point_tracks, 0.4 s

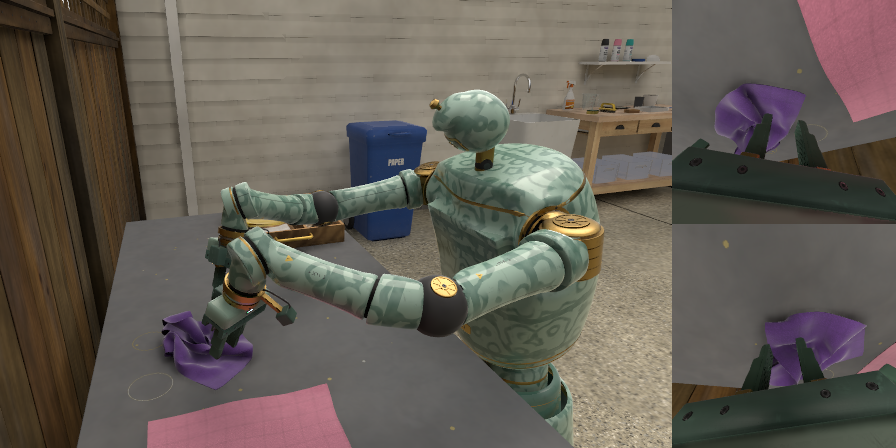R -244 159 1026, -20 98 10, 76 22 -61, 32. L -200 217 849, -35 80 49, -51 28 -81, 32. Base. Camera 563, 0 -94 -33
0: (231.7, 242.6, 1.013)
1: (214.7, 292.8, 1.042)
2: (229.5, 300.3, 1.010)
10: (240.1, 295.6, 0.790)
11: (213.1, 351.4, 0.828)
12: (233.3, 337.2, 0.870)
base: (0.000, 0.000, 0.000)

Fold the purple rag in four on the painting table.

0: (229.8, 243.4, 1.012)
1: (212.8, 293.4, 1.041)
2: (227.1, 301.2, 1.008)
10: (237.8, 296.7, 0.789)
11: (210.3, 352.5, 0.826)
12: (230.3, 338.1, 0.869)
